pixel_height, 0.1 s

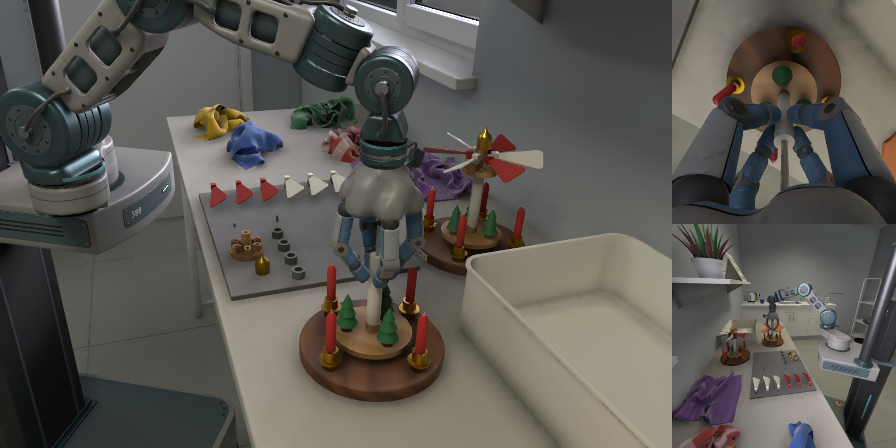R 67 420 691, 1 100 0, 21 0 -98, 18, tips 0 -18 157, 18 0 158, 0 19 158, -19 0 158. Base. Camera 563, 1 45 89, 100 -3 0

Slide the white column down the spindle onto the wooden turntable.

R376268144500500500515t500491500i510500500m500510500r490500500 B500500500
